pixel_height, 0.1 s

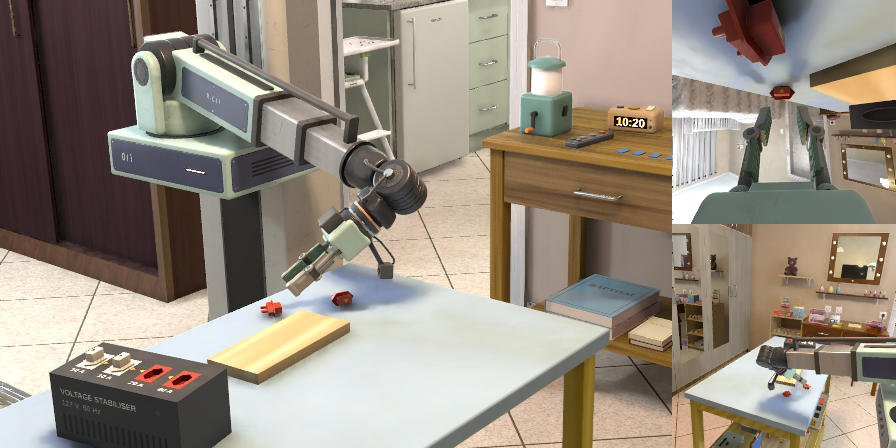R -91 630 1702, -77 61 -17, 21 0 -98, 33. Base. Camera 686, -1 30 95, 100 4 0

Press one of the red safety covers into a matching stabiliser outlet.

R294282052500500500500 B500500500
